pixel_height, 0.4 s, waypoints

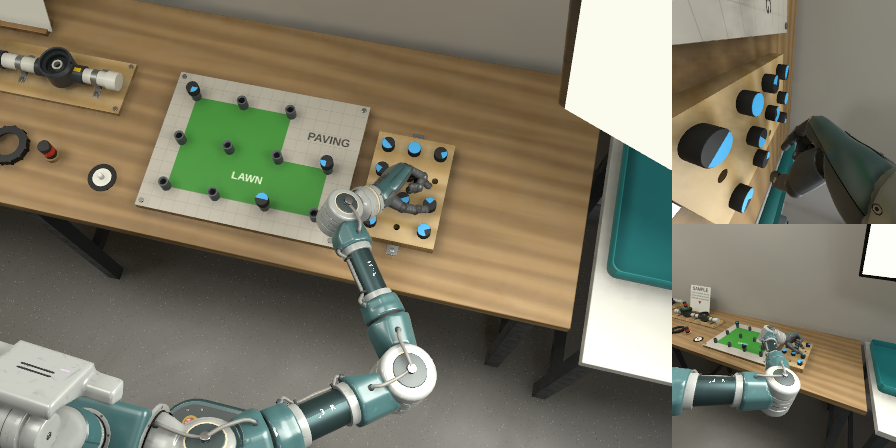R 87 1415 559, 80 59 -13, 16 0 99, 21, tips 15 22 124, 15 72 125, 6 43 74, -10 40 66, -22 39 59. Base. Camera 1489, -6 94 33, 100 6 0

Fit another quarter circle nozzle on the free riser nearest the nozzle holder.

R427198066500500500499t500500500i501499500m500500500r500500500l501500499 B500500500
